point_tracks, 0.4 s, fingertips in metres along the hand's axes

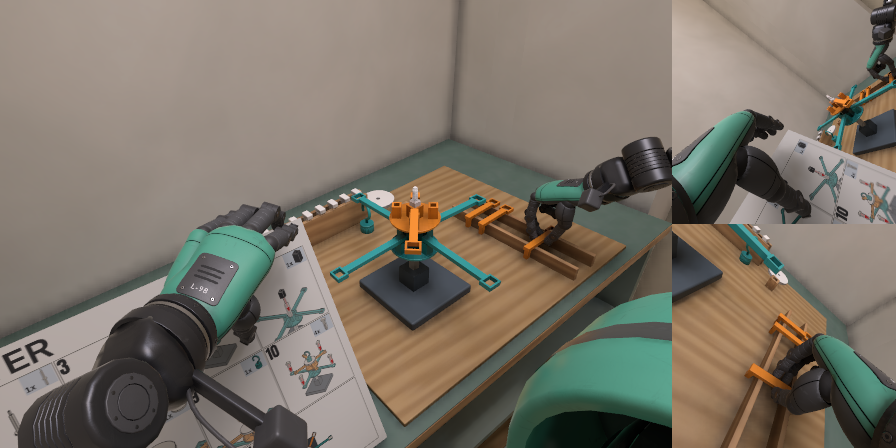R 386 20 811, 5 77 64, -59 -49 64, 9, tips 15 34 125, 24 58 126, 7 57 126, -10 40 66, -21 39 60. L -72 58 449, 8 22 97, -32 93 -18, 96, tips 15 12 123, 21 -106 124, 4 -106 125, -13 -107 122, -28 -104 102. Base. Camera 565, -9 -81 -57
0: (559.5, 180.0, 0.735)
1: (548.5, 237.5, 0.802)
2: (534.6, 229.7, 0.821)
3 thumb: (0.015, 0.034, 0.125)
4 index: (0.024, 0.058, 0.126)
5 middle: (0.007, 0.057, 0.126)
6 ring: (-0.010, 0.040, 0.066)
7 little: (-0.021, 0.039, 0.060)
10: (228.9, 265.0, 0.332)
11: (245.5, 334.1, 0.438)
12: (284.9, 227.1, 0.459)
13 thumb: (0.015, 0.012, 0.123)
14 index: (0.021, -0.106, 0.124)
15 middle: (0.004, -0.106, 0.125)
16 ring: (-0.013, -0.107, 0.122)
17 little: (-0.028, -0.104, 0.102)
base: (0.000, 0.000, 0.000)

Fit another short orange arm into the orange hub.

0: (560.2, 177.2, 0.732)
1: (546.9, 233.9, 0.802)
2: (537.3, 228.5, 0.815)
3 thumb: (0.018, 0.062, 0.113)
4 index: (0.021, 0.045, 0.121)
5 middle: (0.005, 0.045, 0.119)
6 ring: (-0.010, 0.040, 0.061)
7 little: (-0.020, 0.039, 0.055)
10: (228.9, 264.9, 0.332)
11: (245.5, 334.0, 0.439)
12: (284.9, 227.1, 0.460)
